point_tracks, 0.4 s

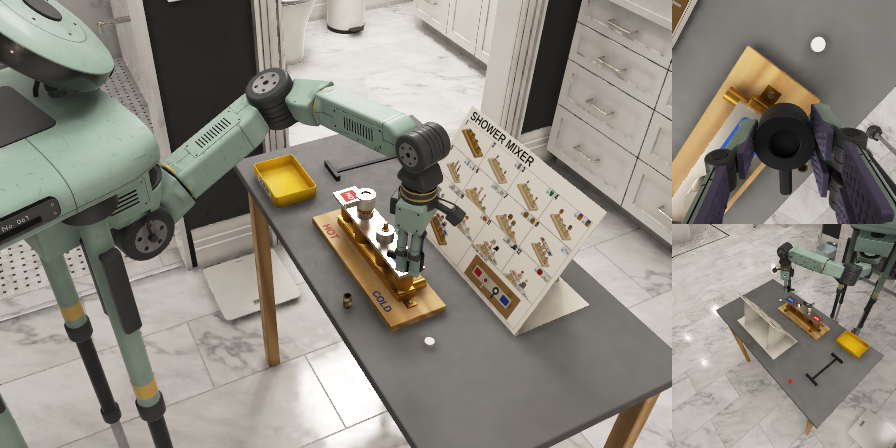R 145 63 1264, 1 77 64, -46 57 -68, 40. Base. Camera 1022, 0 -77 -64
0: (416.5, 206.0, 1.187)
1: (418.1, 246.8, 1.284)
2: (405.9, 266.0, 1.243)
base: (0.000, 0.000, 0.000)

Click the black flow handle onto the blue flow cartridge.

0: (397.6, 157.9, 1.224)
1: (391.1, 201.4, 1.320)
2: (397.0, 217.5, 1.281)
